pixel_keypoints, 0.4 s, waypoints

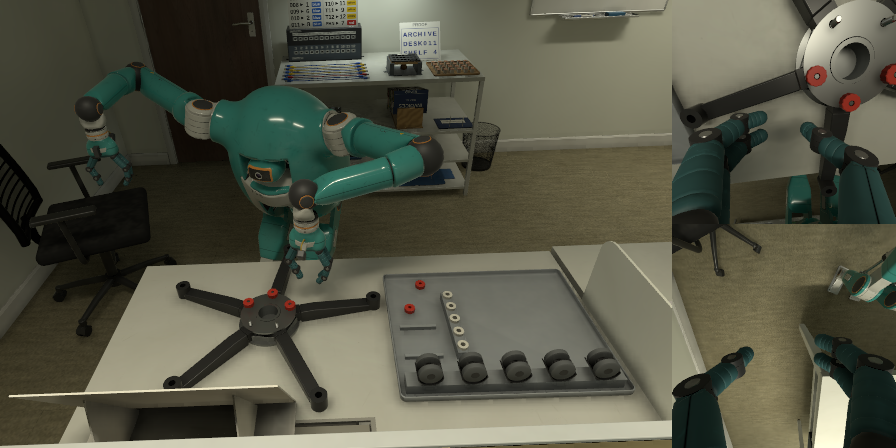R -707 -138 1445, 3 83 56, 100 -5 2, 67, tips 0 -43 145, 12 41 147, -12 42 147. L -67 129 1161, 2 83 55, -98 -9 17, 36, tips 0 27 146, 12 -26 146, -12 -26 147. Base. Camera 872, -3 -82 -56

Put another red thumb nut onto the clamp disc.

R266382500263435500294433500t500500500i500500500m500500500 L499510509492569500510565516t500500500i500500500m500500500 B500500500
